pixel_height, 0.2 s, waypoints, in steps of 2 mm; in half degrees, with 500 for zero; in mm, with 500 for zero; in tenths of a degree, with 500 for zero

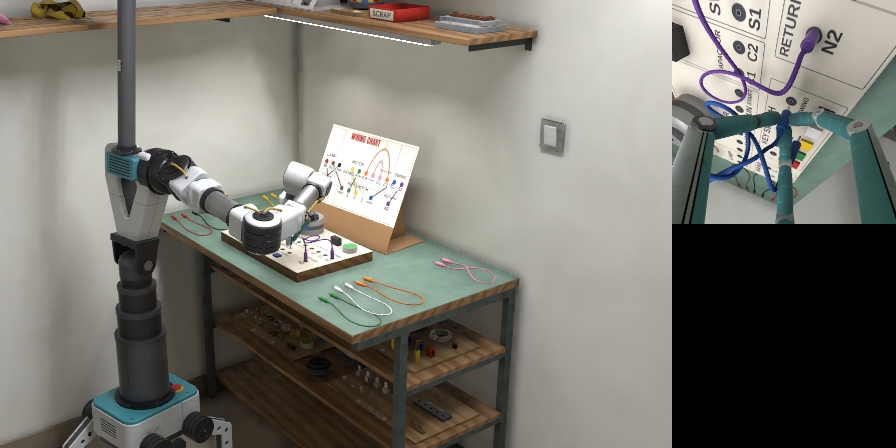R -149 1029 2705, -12 87 49, -92 9 -38, 7, tips 0 -10 199, 8 8 199, -6 5 198. Base. Camera 1935, 0 34 94, 100 0 0

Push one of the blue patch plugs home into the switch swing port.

R289239451495500500493t500511496i488490494m511492495 B500500500
